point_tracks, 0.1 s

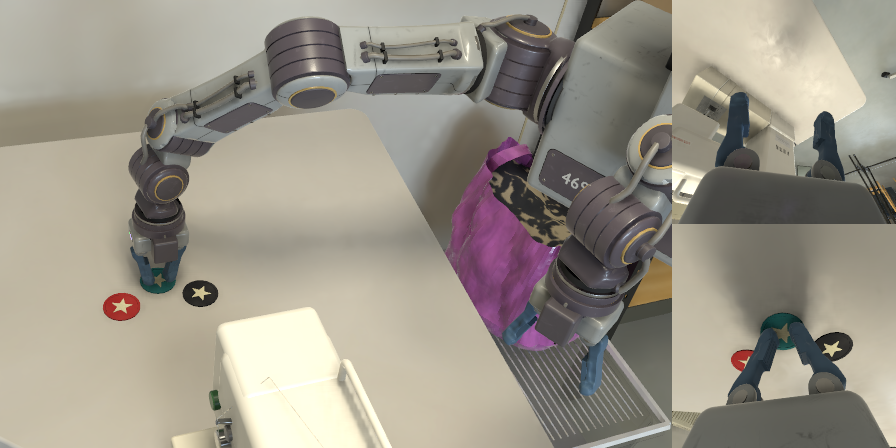R -248 68 1247, -13 74 66, 92 -15 35, 13. L 212 130 875, -13 74 66, 76 51 -41, 72. Base. Camera 925, 13 -74 -66
0: (157.8, 206.8, 1.169)
1: (146.1, 273.4, 1.241)
2: (169.3, 269.5, 1.253)
10: (590.2, 269.0, 0.795)
11: (591.9, 382.0, 0.856)
12: (511.5, 329.0, 0.894)
base: (0.000, 0.000, 0.000)

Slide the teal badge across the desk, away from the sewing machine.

0: (165.9, 191.4, 1.199)
1: (153.8, 256.8, 1.273)
2: (176.6, 253.2, 1.284)
10: (590.5, 268.1, 0.797)
11: (592.3, 381.0, 0.857)
12: (512.0, 328.1, 0.895)
